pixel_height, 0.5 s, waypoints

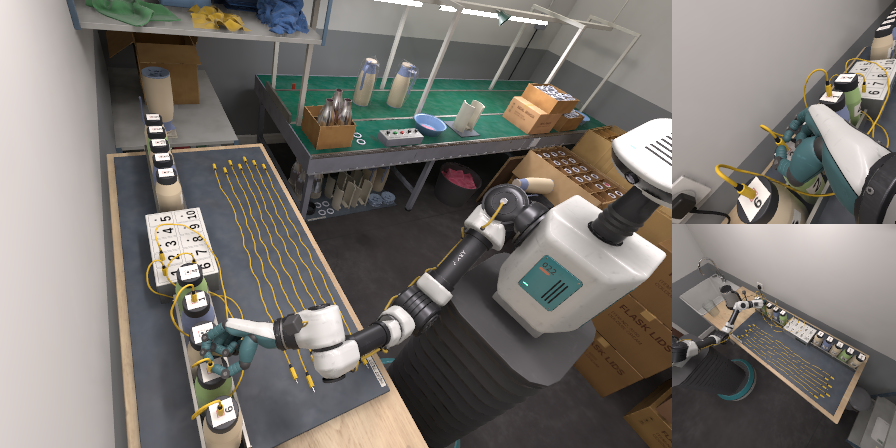R -96 658 260, -57 51 -64, -76 -3 65, 0, tips 20 35 108, 19 57 106, 7 45 62, -10 43 56, -22 42 51. Base. Camera 870, 15 68 71, 98 -21 0

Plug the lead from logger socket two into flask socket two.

R207369207504500496499t501525480i504481487m500500500r500500500l500500500 B500500500
